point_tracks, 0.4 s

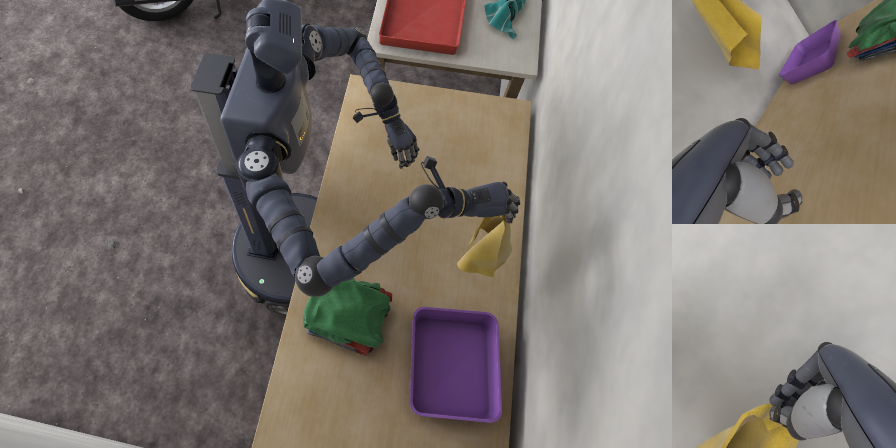R 386 -41 1215, 59 29 75, 79 -37 -48, 0, tips 14 37 125, 21 49 125, 4 51 126, -13 47 122, -27 49 110. L 205 -205 1727, 14 63 77, -47 -64 61, 24, tips 15 -27 124, 21 -67 126, 4 -66 125, -13 -67 122, -27 -69 109. Base. Camera 2382, -2 -45 -89
0: (483.6, 187.0, 1.125)
1: (499.5, 206.7, 1.220)
2: (507.8, 203.4, 1.210)
3: (0.014, 0.037, 0.125)
4: (0.021, 0.049, 0.125)
5: (0.004, 0.051, 0.126)
6: (-0.013, 0.047, 0.122)
7: (-0.027, 0.049, 0.110)
10: (396.3, 131.8, 1.635)
11: (394.6, 156.0, 1.740)
12: (401.9, 163.7, 1.713)
13: (0.015, -0.027, 0.124)
14: (0.021, -0.067, 0.126)
15: (0.004, -0.066, 0.125)
16: (-0.013, -0.067, 0.122)
17: (-0.027, -0.069, 0.109)
base: (0.000, 0.000, 0.000)

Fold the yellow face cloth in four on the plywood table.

0: (483.5, 187.0, 1.125)
1: (499.5, 206.7, 1.220)
2: (507.8, 203.4, 1.210)
3: (0.019, 0.074, 0.105)
4: (0.019, 0.029, 0.115)
5: (0.005, 0.040, 0.120)
6: (-0.013, 0.048, 0.122)
7: (-0.027, 0.050, 0.110)
13: (0.015, -0.026, 0.125)
14: (0.020, -0.067, 0.126)
